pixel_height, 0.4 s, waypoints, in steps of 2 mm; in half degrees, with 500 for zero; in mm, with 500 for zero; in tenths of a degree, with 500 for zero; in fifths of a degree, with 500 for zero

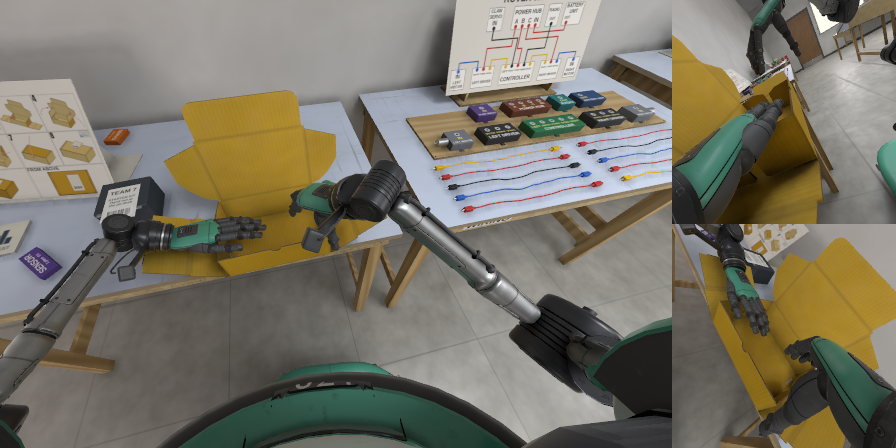R -42 420 294, -6 100 6, -73 -9 68, 96, tips 15 -12 123, 21 106 124, 4 106 125, -12 107 121, -28 102 103. L -248 543 291, 46 89 -3, -84 42 -35, 29, tips 53 -104 74, 27 -144 97, 4 -153 102, -18 -145 97, -40 -121 87. Base. Head -5 50. Camera 1337, 0 81 58, 100 -1 0

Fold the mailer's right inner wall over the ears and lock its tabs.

R313226458500500500500t500500500m500500500r500500500l499502499 L234257394498500499500t500500500m500500501r500500500l500498497 B500500500
